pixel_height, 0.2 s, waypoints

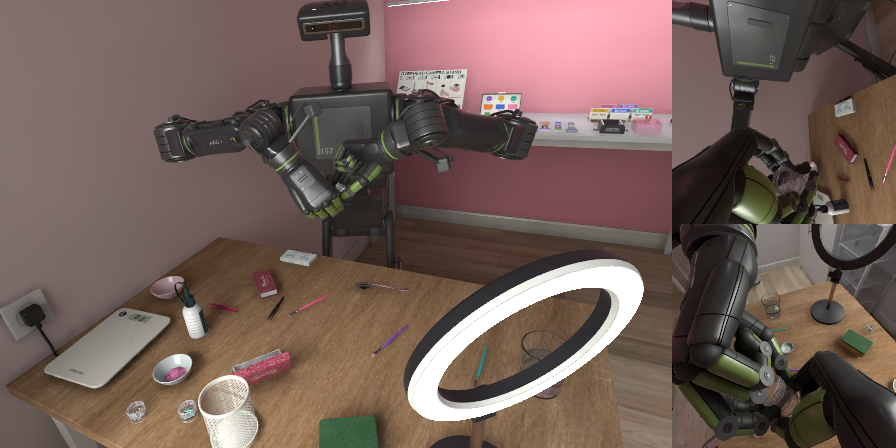R -24 345 764, 35 78 52, 46 34 -82, 1, tips 17 31 123, 17 48 124, 6 46 60, -10 43 56, -22 42 51. L -14 305 762, -69 72 -11, 28 12 -95, 21, tips 14 -28 124, 23 -64 125, 5 -63 125, -10 -43 56, -22 -42 51. Base. Camera 621, -4 45 89, 100 8 0

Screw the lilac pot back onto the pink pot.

R337207277500500500499t501525491i503481491m500499502r501500501l500500500 L340190315492508498485t504468487i498516494m500515493r500500500l501500500 B500500500
